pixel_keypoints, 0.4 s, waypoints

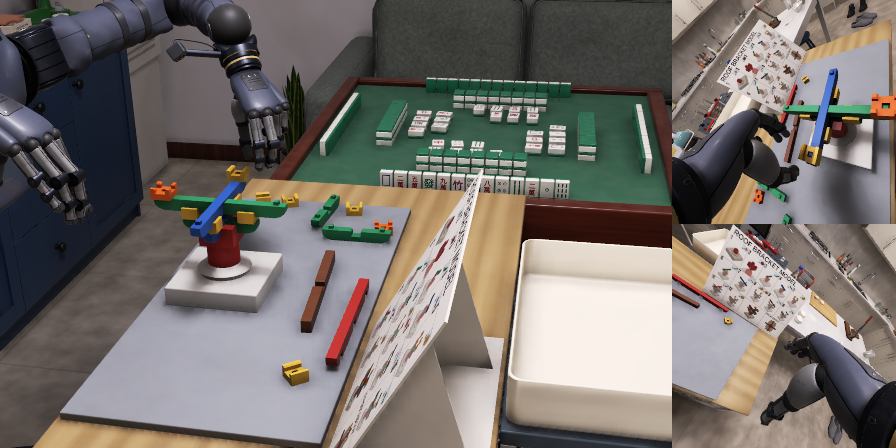R -337 -25 1085, 2 91 41, 96 9 -26, 96, tips 15 -12 123, 21 106 124, 4 106 125, -13 107 122, -28 104 102. L -130 -109 1571, 4 93 37, -49 -31 82, 46, tips 15 -16 124, 24 -77 126, 6 -77 125, -10 -40 65, -21 -40 58. Camera 743, -2 -91 -41

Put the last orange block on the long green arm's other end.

R184311500 L475312539464412532496420545t500500500i500500500m500500500r500500501l500501501
